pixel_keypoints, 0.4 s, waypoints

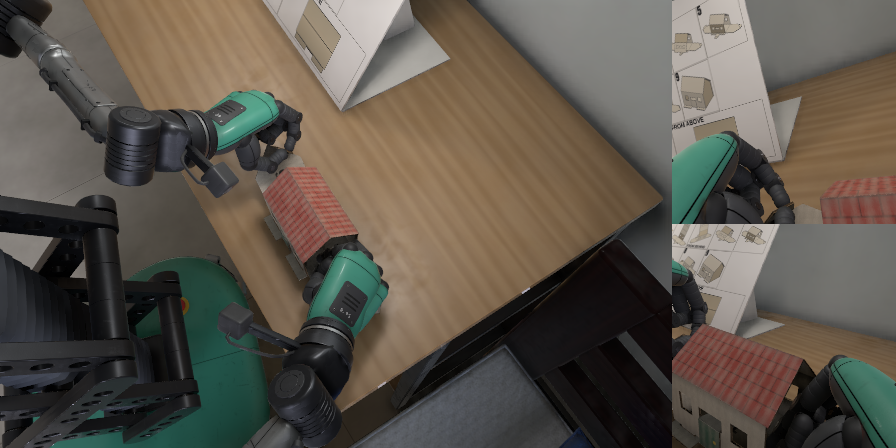R -9 40 695, -20 -23 95, 65 -76 -5, 0, tips 21 44 81, 19 39 121, 6 43 74, -10 40 66, -22 39 60. L -63 -95 722, 39 33 86, -54 84 -8, 0, tips 18 -38 106, 19 -53 109, 7 -44 63, -10 -41 57, -21 -40 52. Base. Camera 659, -3 -42 -91

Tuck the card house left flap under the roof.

R511596512487558510497542511t500500500i498505502m500500500r500499500l500500500 L402334478455413474465394470t500495498i502509494m500500500r500500500l500500500 B500500500
